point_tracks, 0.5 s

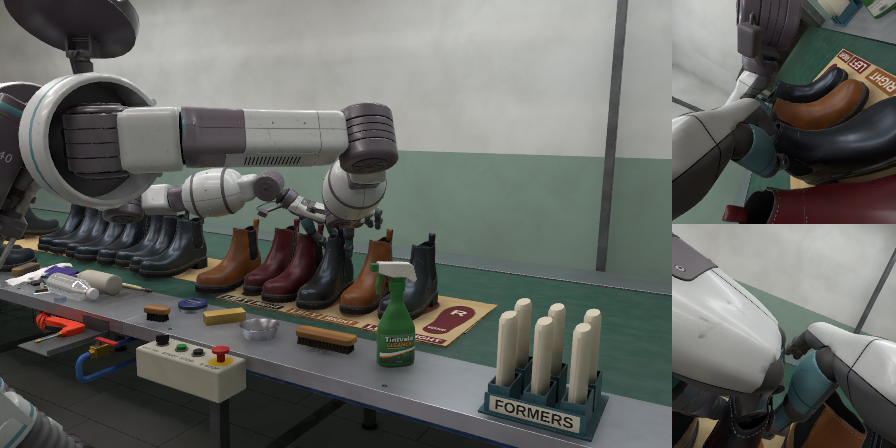R 77 43 1812, 11 72 69, 53 -63 57, 119, tips 22 -14 151, 30 127 154, 5 131 154. L -21 63 1786, 34 84 42, -90 17 39, 0, tips 16 -50 152, 25 -68 154, 6 -73 153. Base. Camera 1253, 1 -99 -16
0: (357.2, 208.0, 1.729)
1: (348.6, 252.2, 1.772)
2: (371.7, 222.7, 1.852)
3: (0.022, -0.014, 0.151)
4: (0.030, 0.127, 0.154)
5: (0.005, 0.131, 0.154)
10: (313.5, 210.1, 1.736)
11: (324.9, 244.7, 1.790)
12: (330.9, 243.7, 1.782)
13: (0.016, -0.050, 0.152)
14: (0.025, -0.068, 0.154)
15: (0.006, -0.073, 0.153)
base: (0.000, 0.000, 0.000)

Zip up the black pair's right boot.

0: (358.0, 206.3, 1.730)
1: (348.9, 250.1, 1.774)
2: (372.3, 221.2, 1.852)
3: (0.025, -0.009, 0.152)
4: (0.030, 0.130, 0.154)
5: (0.005, 0.130, 0.155)
10: (313.4, 211.0, 1.733)
11: (325.0, 245.7, 1.787)
12: (331.0, 244.6, 1.780)
13: (0.034, -0.082, 0.137)
14: (0.029, -0.047, 0.144)
15: (0.007, -0.064, 0.149)
